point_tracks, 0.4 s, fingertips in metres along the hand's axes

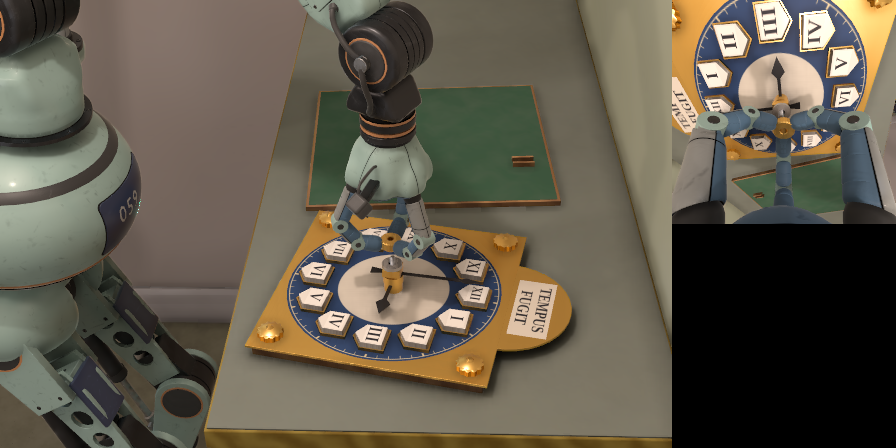R 62 26 1187, 5 81 58, -61 -44 66, 18, tips 0 -17 132, 15 8 132, -15 8 132. Base. Camera 781, -5 -82 -57
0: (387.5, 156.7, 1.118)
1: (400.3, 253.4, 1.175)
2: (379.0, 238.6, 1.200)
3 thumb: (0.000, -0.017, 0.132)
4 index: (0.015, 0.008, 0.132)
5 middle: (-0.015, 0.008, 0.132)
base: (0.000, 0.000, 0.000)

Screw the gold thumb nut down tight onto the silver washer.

0: (388.7, 159.0, 1.115)
1: (397.7, 252.4, 1.178)
2: (383.4, 244.2, 1.192)
3 thumb: (0.000, -0.011, 0.128)
4 index: (0.006, 0.002, 0.126)
5 middle: (-0.006, 0.002, 0.126)
